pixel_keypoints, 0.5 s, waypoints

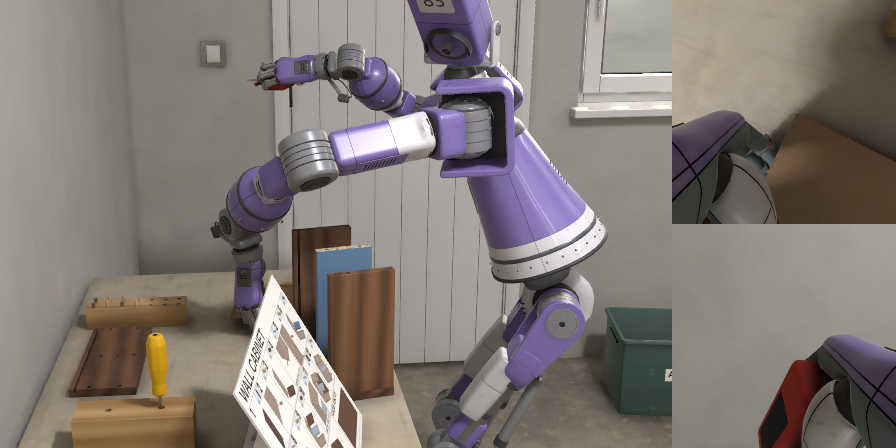R -157 -351 2303, -55 11 83, -84 0 -55, 33, tips -3 22 121, 22 65 124, 5 74 126, -15 67 121. L -153 186 1969, 41 55 73, 25 -84 49, 40, tips 15 -19 124, 21 -75 126, 4 -74 125, -13 -74 122. Base. Camera 791, -1 -96 -29

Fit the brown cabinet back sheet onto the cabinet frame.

R461272499444290497431288501t513548480i499475489m499482494r503493498 L405574487427585495423620499t500500500i500500500m500500500r500500500 B500500500
